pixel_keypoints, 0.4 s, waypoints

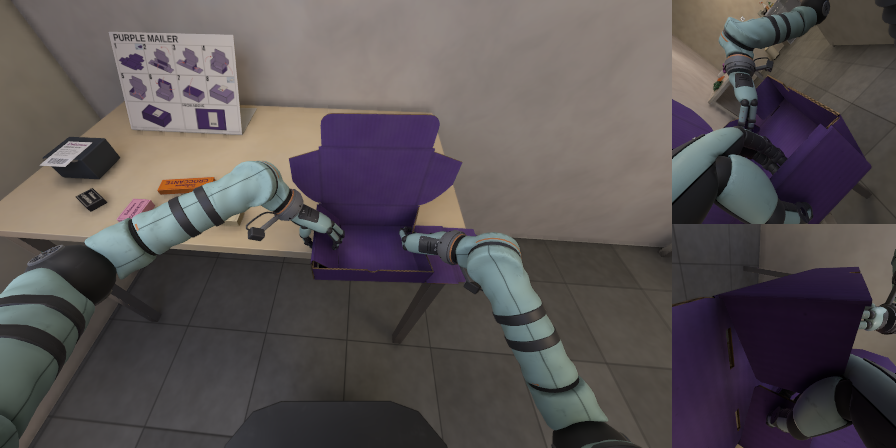R 179 26 607, 8 -24 97, -100 -3 8, 0, tips 11 35 104, 17 45 105, 1 43 106. L -33 46 579, 7 62 78, -100 -1 9, 38, tips 13 -18 104, 17 -68 105, 3 -70 105. Base. Head 0 42. Camera 1328, 0 -62 -78

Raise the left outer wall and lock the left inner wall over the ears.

R588540508580513506571513506t499528485i499479488m503490495 L475471518474524514492525515t501496499i500510500m500507500 B500500500 E499500
